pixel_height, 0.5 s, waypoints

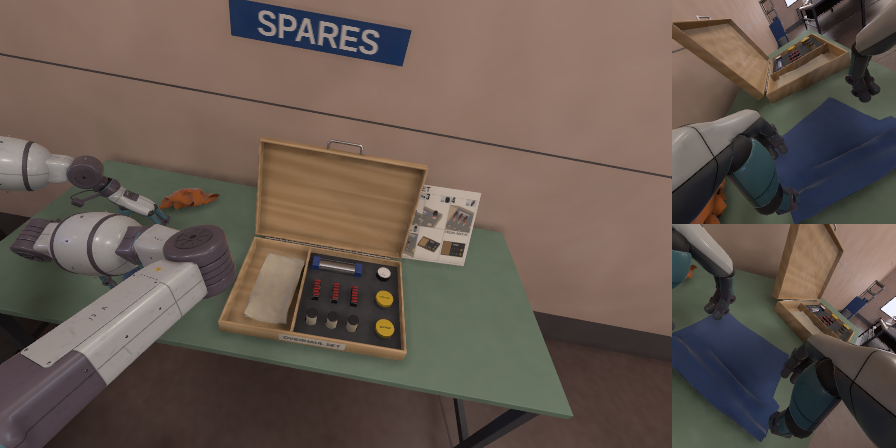R -512 841 585, 1 100 1, 94 -1 34, 61, tips 21 17 153, 30 98 154, 6 98 154. L -548 841 795, 0 100 -1, -99 0 -15, 61, tips 21 -17 153, 30 -99 155, 6 -99 154. Base. Camera 928, 9 67 74, 99 -13 0

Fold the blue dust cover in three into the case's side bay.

R162276073500498500499t500500500i500500500m500500500 L171228073500495499500t500500500i500500500m500500500 B500500500
